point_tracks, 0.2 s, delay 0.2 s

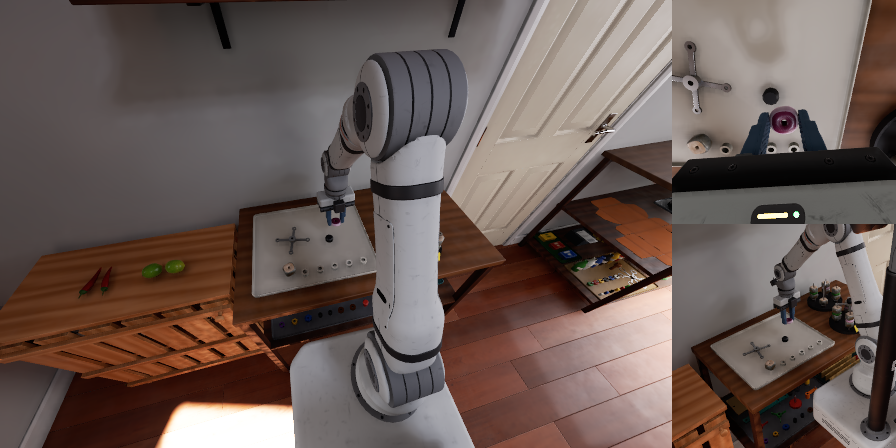R -1 -13 768, -1 68 74, 96 -21 20, 34. Base. Camera 1527, 0 -67 -74
0: (334.8, 191.9, 0.679)
1: (327.0, 220.8, 0.762)
2: (342.1, 217.5, 0.773)
base: (0.000, 0.000, 0.000)

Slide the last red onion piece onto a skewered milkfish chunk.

0: (364.4, 176.3, 0.698)
1: (353.9, 205.8, 0.783)
2: (368.2, 203.4, 0.791)
